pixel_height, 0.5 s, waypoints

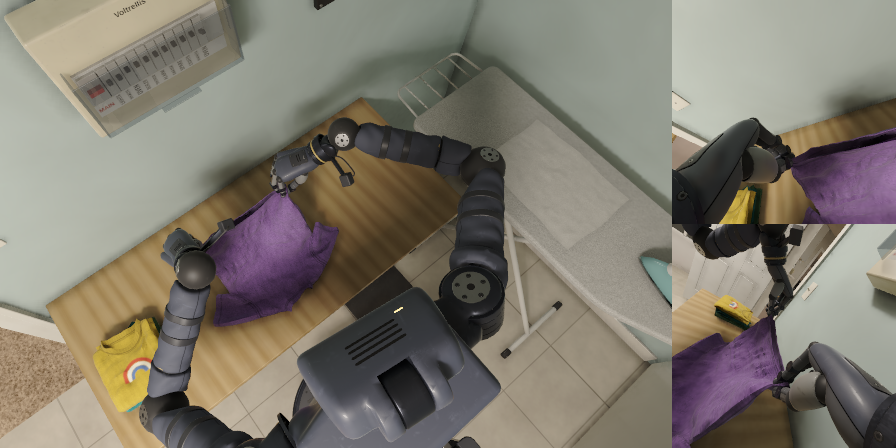R -127 1005 504, -29 95 -9, -91 -30 -29, 0, tips 17 37 125, 22 50 126, 8 50 127, -13 46 122, -27 49 110. L -323 1006 352, 7 98 17, 80 4 -60, 0, tips 16 -46 123, 23 -52 126, 7 -46 125, -13 -47 122, -28 -49 109. Base. Camera 1266, 0 92 38, 100 0 0

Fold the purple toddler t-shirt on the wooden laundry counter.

R287183341500500500500t503536482i496480490m496488493r500501500l500500500 L194246341513508504500t503470483i496520491m498508495r500500500l500500500
